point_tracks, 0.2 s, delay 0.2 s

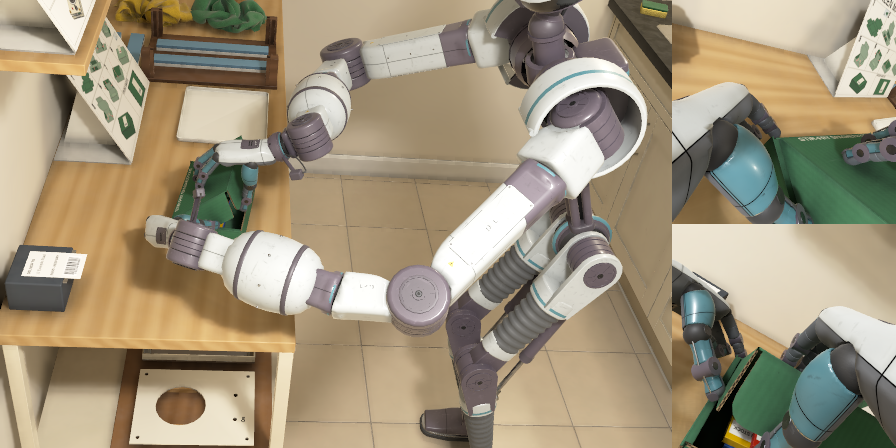R -268 -75 1882, -50 67 55, -86 -43 -27, 83, tips 24 -12 152, 31 91 158, 5 91 159. L -329 3 1860, 26 -7 96, 97 2 -26, 71, tips 22 5 153, 21 -118 154, 9 -54 93. Base. Camera 1246, 11 -78 -61
0: (238.2, 151.0, 1.816)
1: (235.3, 199.6, 1.895)
2: (193.5, 179.3, 1.868)
3: (0.024, -0.012, 0.152)
4: (0.031, 0.091, 0.158)
5: (0.005, 0.091, 0.159)
10: (160.3, 228.2, 1.744)
11: (204.4, 224.6, 1.848)
12: (166.6, 224.0, 1.872)
13: (0.022, 0.005, 0.153)
14: (0.021, -0.118, 0.154)
15: (0.009, -0.054, 0.093)
base: (0.000, 0.000, 0.000)

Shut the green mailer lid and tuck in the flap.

0: (238.8, 152.7, 1.817)
1: (234.7, 200.1, 1.895)
2: (198.4, 183.7, 1.873)
3: (0.022, -0.008, 0.152)
4: (0.030, 0.082, 0.157)
5: (0.006, 0.076, 0.154)
10: (161.2, 230.2, 1.747)
11: (201.5, 227.0, 1.854)
12: (169.8, 225.9, 1.873)
13: (0.012, -0.004, 0.153)
15: (0.009, -0.055, 0.092)
